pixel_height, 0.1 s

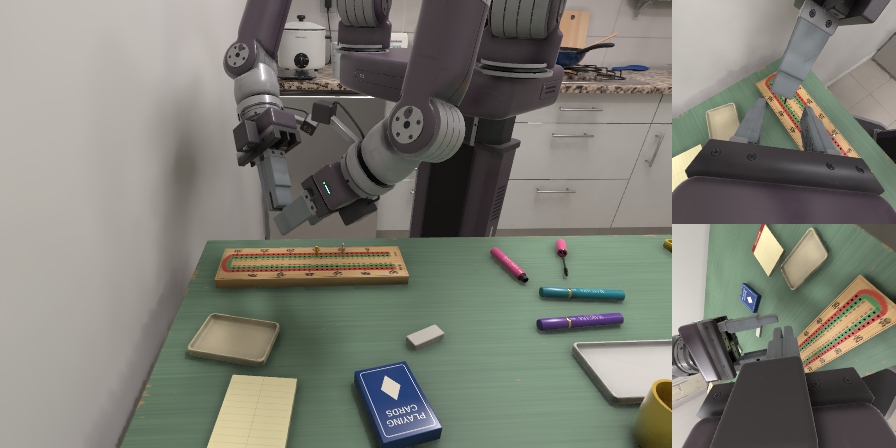R -75 247 523, 25 73 -64, -68 60 42, 3. L -45 263 503, -64 68 37, 61 15 78, 50. Camera 386, 1 47 88, 100 -2 0

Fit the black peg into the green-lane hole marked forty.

R277200138508499509497 L316215134497500494500
